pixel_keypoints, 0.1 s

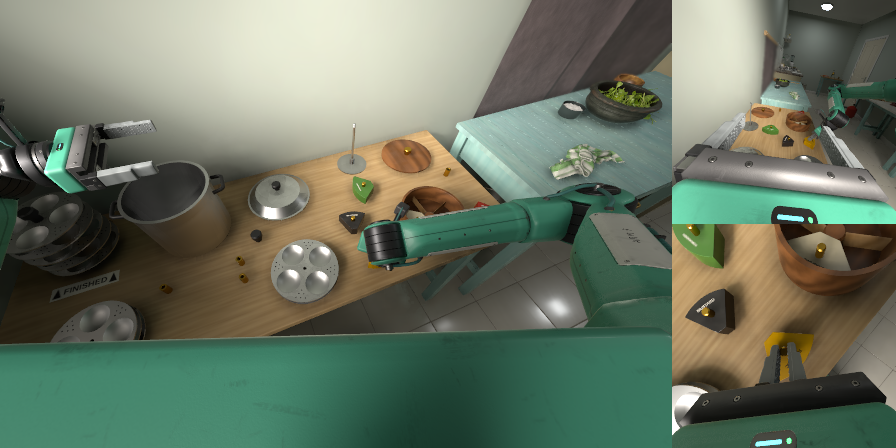R 125 71 670, 16 16 97, 94 28 -20, 12. L -328 -135 428, 91 -29 28, 40 76 -51, 110. Camera 639, 0 -57 -82

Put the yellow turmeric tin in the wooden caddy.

R547528484542533485549536488 L227405500312419500311352500
